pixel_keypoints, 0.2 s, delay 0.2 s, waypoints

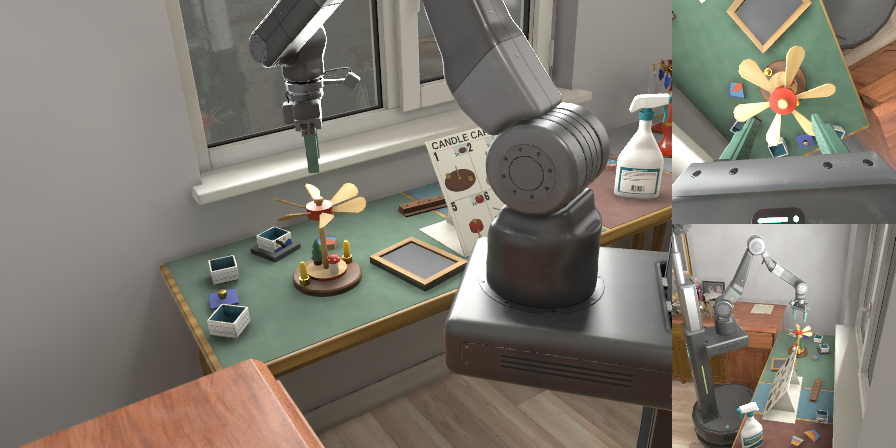R -43 -124 1144, 10 90 42, 2 42 -91, 69. Base. Camera 645, -9 -90 -43

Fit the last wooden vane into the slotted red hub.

done
